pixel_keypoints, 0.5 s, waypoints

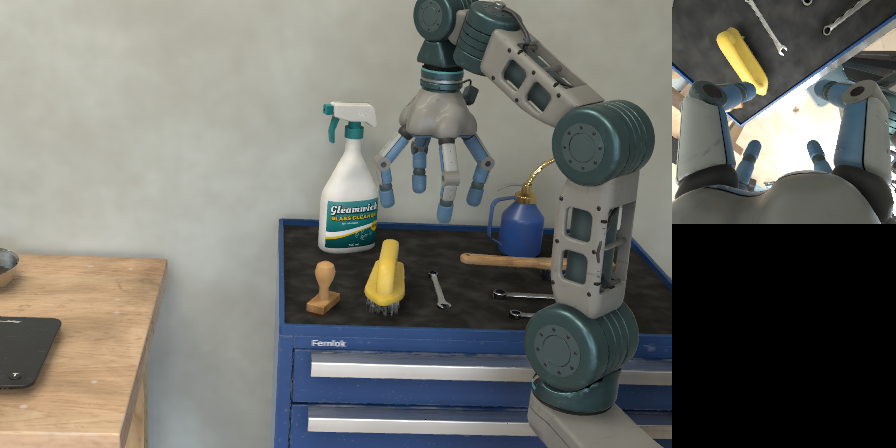R 138 -41 1450, -5 94 34, 20 34 -92, 106, tips 0 -61 157, 64 0 158, 0 64 158, -64 0 158. Camera 666, 6 -94 -35

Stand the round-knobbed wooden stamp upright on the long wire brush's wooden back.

R545352520528455508551485532t500515500i484500500m500484500r516500500
